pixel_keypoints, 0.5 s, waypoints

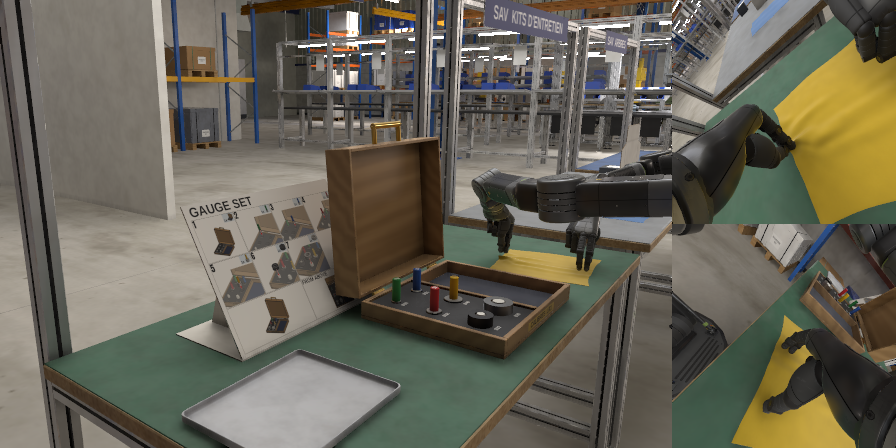R 673 103 1537, -4 99 16, -52 12 -84, 88, tips 15 -6 124, 24 97 125, 6 97 125, -10 40 66, -22 39 59. L 470 69 1608, 1 97 23, -55 20 -81, 0, tips 12 -46 122, 24 -45 124, 6 -56 126, -10 -41 61, -21 -40 55. Base. Camera 473, 0 -97 -23

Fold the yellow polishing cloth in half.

R752487496749549488745556506t500518500i500486500m500485500r500500500l500500500 L668473501663538489670531512t501530502i504468503m500479500r500501505l500500503 B500500500
